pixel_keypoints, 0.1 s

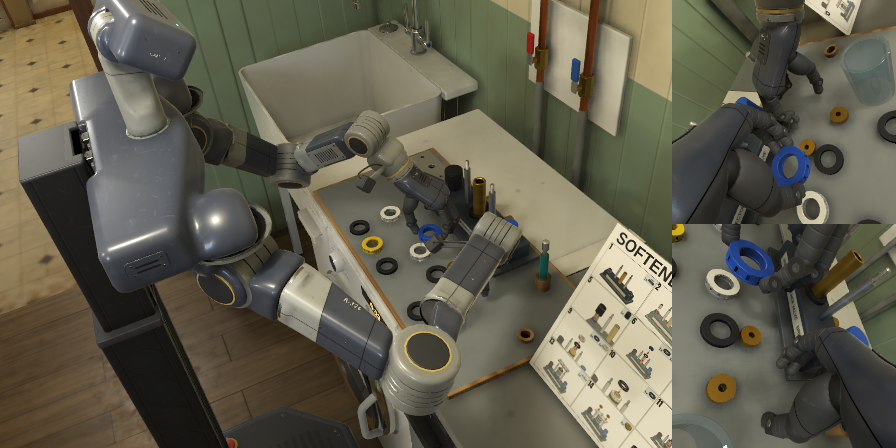R 289 104 1285, 15 75 64, 14 -66 74, 51, tips 15 14 125, 24 80 126, 6 80 126, -10 40 66, -22 39 59. L 187 13 1314, 14 75 64, -92 -14 36, 40, tips 15 -19 124, 24 -74 125, 6 -74 125, -10 -41 57, -21 -41 52. Base. Camera 1839, -15 -75 -64

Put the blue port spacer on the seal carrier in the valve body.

R646510500t500499500i500500500m500499500r500500500l500501499 L603405501595476498616480503t501492499i499505500m500504499r499499499l500500500 B500500500
